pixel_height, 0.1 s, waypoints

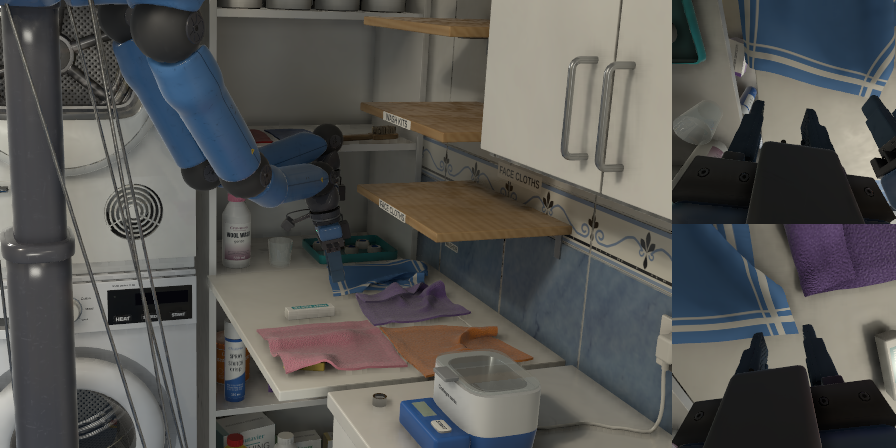R 22 626 1980, 21 98 4, 15 1 -99, 42. L -9 570 2133, 0 100 -1, 15 -1 -99, 44. Base. Camera 677, 1 25 97, 100 -3 0

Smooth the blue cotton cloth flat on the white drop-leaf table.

R338278037499499501500 L323230107 B500500500
